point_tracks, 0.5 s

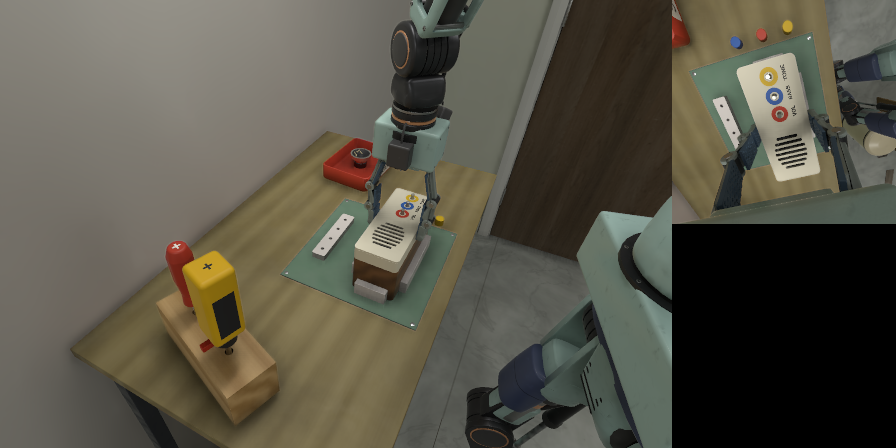R 106 -7 690, -2 77 63, 89 31 -35, 75. Camera 525, 2 -77 -64
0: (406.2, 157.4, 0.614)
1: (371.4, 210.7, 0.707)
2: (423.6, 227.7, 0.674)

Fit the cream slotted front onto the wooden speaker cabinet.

0: (406.2, 157.6, 0.615)
1: (367.4, 209.5, 0.710)
2: (427.9, 229.3, 0.671)
